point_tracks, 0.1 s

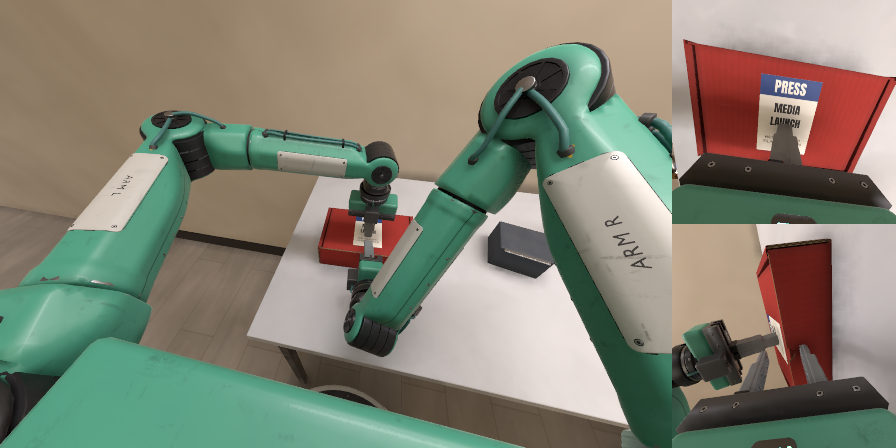R 78 75 562, 9 -50 86, -4 86 50, 46. L 88 21 610, 0 69 72, 98 13 -13, 0. Base. Camera 538, 0 -70 -72
0: (367.6, 288.9, 0.458)
1: (367.6, 242.3, 0.546)
2: (364.6, 263.3, 0.578)
10: (372.8, 196.5, 0.523)
11: (371.1, 231.2, 0.609)
12: (363.8, 230.2, 0.611)
base: (0.000, 0.000, 0.000)

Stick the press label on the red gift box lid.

0: (367.6, 288.6, 0.459)
1: (367.5, 242.0, 0.546)
2: (364.5, 262.9, 0.579)
10: (372.2, 202.5, 0.512)
11: (370.5, 237.4, 0.597)
12: (363.0, 236.4, 0.599)
